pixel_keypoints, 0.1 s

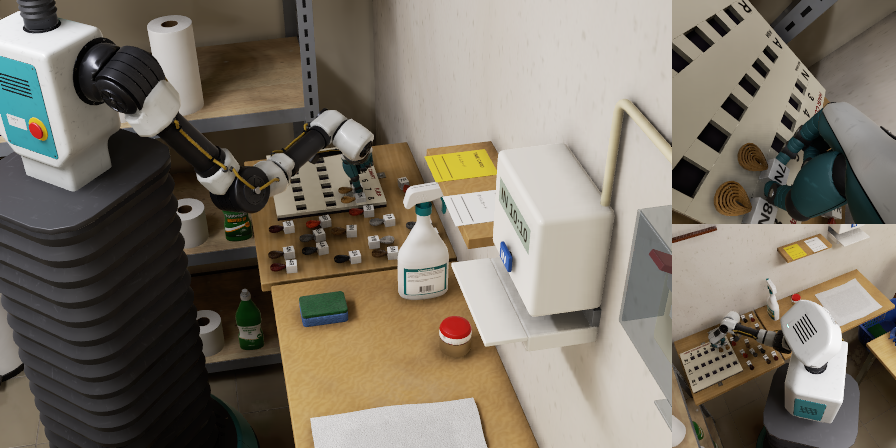R 51 -97 2264, 21 76 62, -15 -60 79, 9, tips 15 28 124, 16 59 125, 7 45 63, -10 43 56, -22 41 51. Base. Camera 2092, -5 -81 -58

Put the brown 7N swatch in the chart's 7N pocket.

R510381500521445502519438499t501515496i502486495m500500500r500499500l501500500 B500500500
